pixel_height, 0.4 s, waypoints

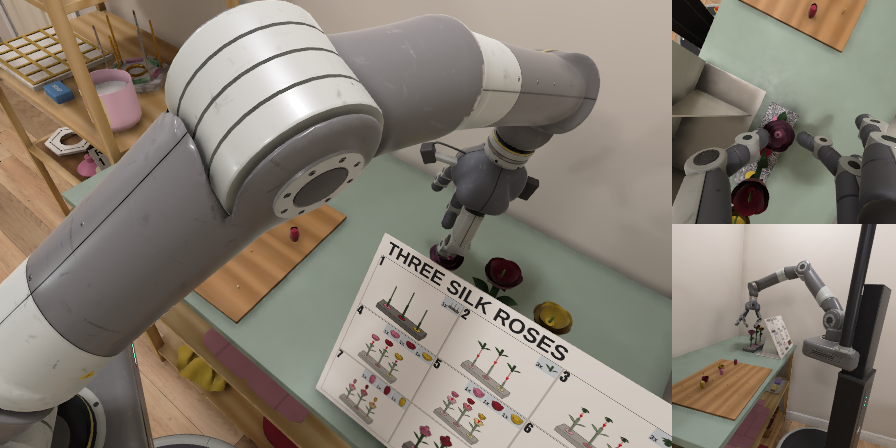R 200 560 497, -20 98 7, 27 -2 96, 36, tips 0 -32 176, 30 101 174, 0 28 178, -30 104 173. Camera 764, 2 74 67, 100 -3 0

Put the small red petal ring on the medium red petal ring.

R377181197500500500520t500491500i500523484m500511500r500520485
